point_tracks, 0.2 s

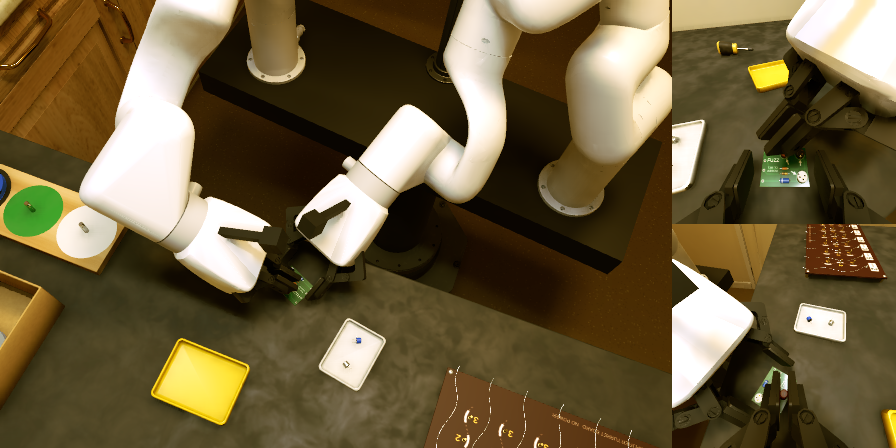R -77 74 804, 71 47 53, -26 86 -43, 7. L -50 70 840, -62 77 17, -71 -64 31, 62. Camera 1712, 2 -44 -90
0: (208.2, 236.2, 0.741)
1: (282.2, 267.5, 0.810)
2: (276.3, 285.1, 0.798)
10: (352.4, 207.1, 0.820)
11: (281.4, 252.5, 0.853)
12: (320.4, 290.1, 0.828)

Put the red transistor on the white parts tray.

0: (214.8, 236.9, 0.733)
1: (287.8, 272.8, 0.799)
2: (283.0, 285.9, 0.790)
10: (361.0, 199.8, 0.812)
11: (289.0, 245.7, 0.845)
12: (328.5, 283.6, 0.820)
